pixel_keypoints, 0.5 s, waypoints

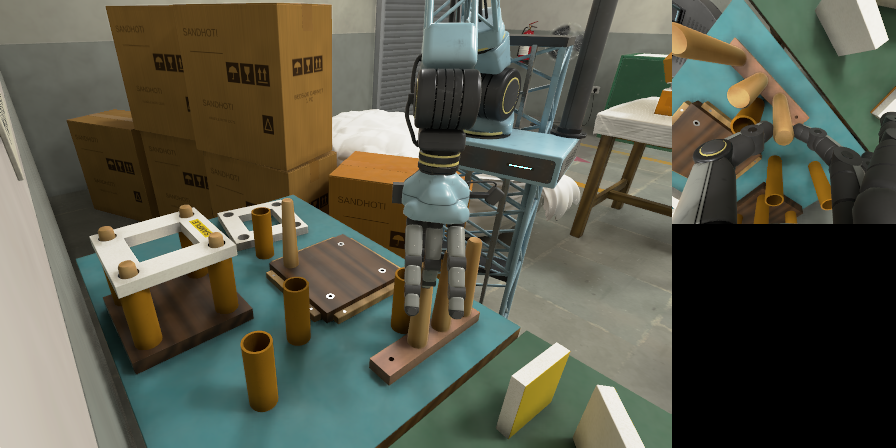R 152 78 665, 0 91 41, -12 41 -90, 23, tips 0 -25 175, 30 122 159, 0 21 177, -30 120 162. Base. Camera 1453, 0 -88 -47

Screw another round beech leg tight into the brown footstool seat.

R597453487588548477589559499t500513495i500485511m500480493r500486510 B500500500
